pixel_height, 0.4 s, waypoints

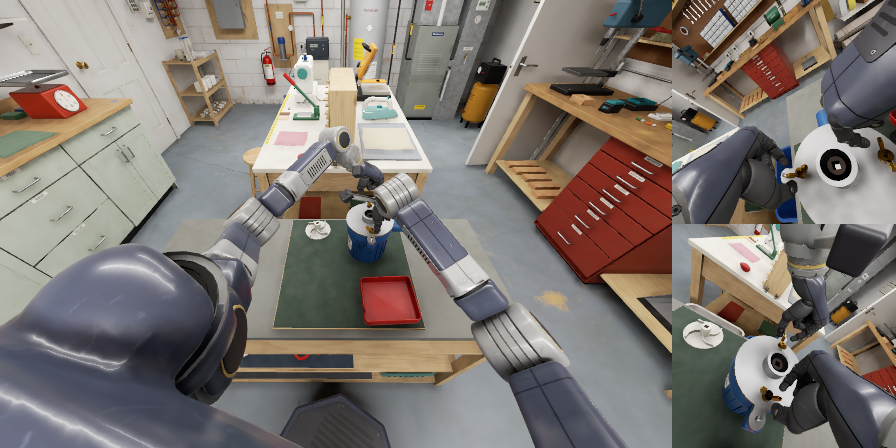R 121 485 459, 0 100 0, 18 0 98, 8, tips 15 30 124, 15 64 126, 6 43 73, -10 40 63, -22 40 58. L 110 483 589, 0 100 0, -95 0 -30, 11, tips 15 -28 125, 15 -66 126, 6 -43 71, -10 -41 64, -22 -39 58. Base. Head 31 46. Camera 686, 0 72 69, 100 0 0

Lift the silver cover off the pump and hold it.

R374210230500490500532t500477500i500523500m500500501r500500503l500500501 L353187232500500500513t500509500i500491500m500500503r500501502l501500501 B500500500
